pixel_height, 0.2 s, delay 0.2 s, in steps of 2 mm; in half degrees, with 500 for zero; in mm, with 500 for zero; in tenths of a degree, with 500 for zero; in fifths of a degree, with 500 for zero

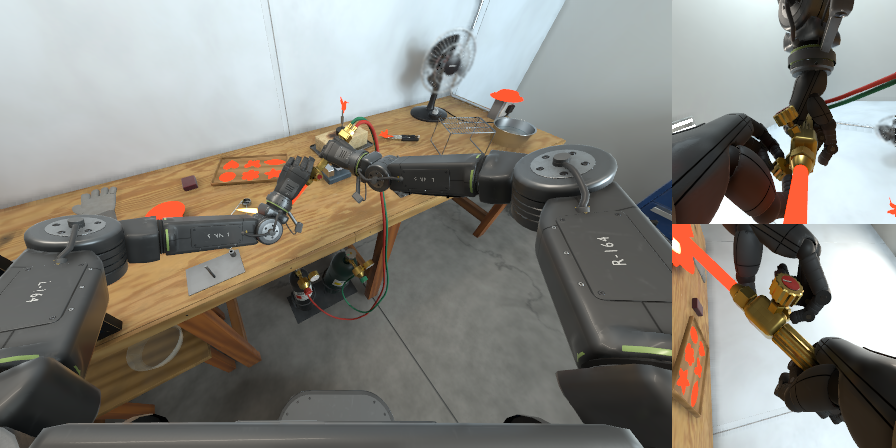R -28 357 567, -32 52 80, -81 -58 5, 0, tips 19 54 91, 17 37 54, 4 34 54, -8 31 49, -18 30 46. L -79 344 512, 16 2 99, -56 82 7, 9, tips 15 -25 91, 14 -57 92, 5 -37 62, -8 -34 55, -18 -33 50. Base. Head 0 49. Camera 1357, 0 75 66, 100 0 0

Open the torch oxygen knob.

R325156500499500500500t502510492i500501498m500501499r499504499l500502497 L305163506500500500496t500498498i501505498m500500497r500500498l500500498 B500500500
